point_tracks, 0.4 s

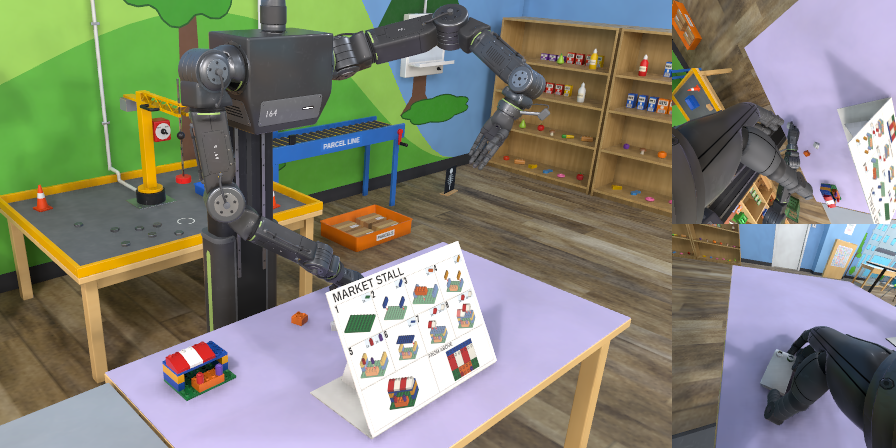R 35 192 1821, -8 64 76, 99 -1 11, 35, tips 13 7 93, 12 71 94, 5 37 62, -8 34 56, -18 32 50. L 365 -166 1576, -59 75 -30, 1 -37 -93, 81, tips 13 10 103, 18 -89 104, 3 -90 105, -11 -90 102, -24 -88 86. Base. Camera 865, 3 -93 -37
0: (351.5, 265.5, 1.729)
1: (337.8, 290.6, 1.817)
2: (356.8, 290.1, 1.824)
3: (0.013, 0.007, 0.093)
4: (0.012, 0.071, 0.094)
5: (0.005, 0.037, 0.062)
6: (-0.008, 0.034, 0.056)
7: (-0.018, 0.032, 0.050)
10: (507.9, 121.7, 1.612)
11: (487.8, 145.9, 1.529)
12: (478.5, 164.9, 1.623)
13: (0.013, 0.010, 0.103)
14: (0.018, -0.089, 0.104)
15: (0.003, -0.090, 0.105)
16: (-0.011, -0.090, 0.102)
17: (-0.024, -0.088, 0.086)
base: (0.000, 0.000, 0.000)

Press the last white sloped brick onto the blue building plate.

0: (351.2, 269.3, 1.732)
1: (337.6, 294.0, 1.821)
2: (356.7, 293.5, 1.827)
6: (-0.008, 0.034, 0.055)
7: (-0.017, 0.032, 0.050)
10: (507.9, 121.7, 1.612)
11: (487.8, 146.0, 1.529)
12: (478.5, 164.9, 1.623)
15: (0.003, -0.089, 0.105)
